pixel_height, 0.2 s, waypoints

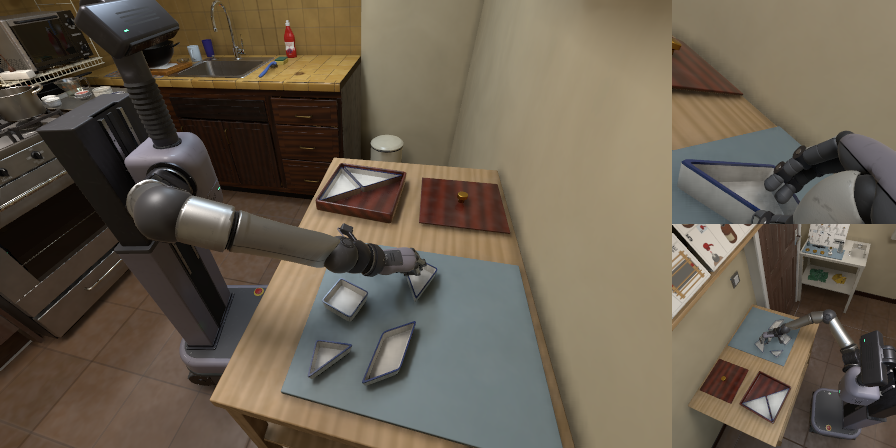R 136 530 445, 35 89 29, 93 -36 -3, 15, tips 13 25 104, 20 53 105, 5 53 105, -9 34 55. Base. Camera 577, -3 66 75, 100 5 0

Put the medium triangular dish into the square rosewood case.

R406272030500500500496t500501500i500499500m500498500r500500500
